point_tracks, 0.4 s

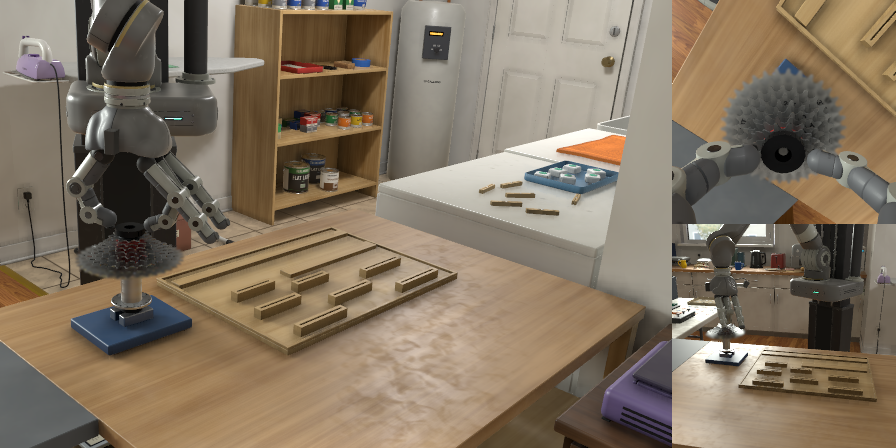R -293 4 1056, -7 94 32, 99 10 -9, 41, tips 0 -33 158, 30 124 157, 0 31 160, -30 125 157. Base. Camera 529, 7 -94 -32
0: (127.5, 143.5, 1.017)
1: (108.9, 223.7, 1.059)
2: (150.0, 228.1, 1.053)
3: (0.000, -0.033, 0.158)
4: (0.030, 0.124, 0.157)
5: (0.000, 0.031, 0.160)
6: (-0.030, 0.125, 0.157)
base: (0.000, 0.000, 0.000)

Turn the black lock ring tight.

0: (127.5, 143.3, 1.018)
1: (109.3, 229.3, 1.037)
2: (149.1, 222.1, 1.076)
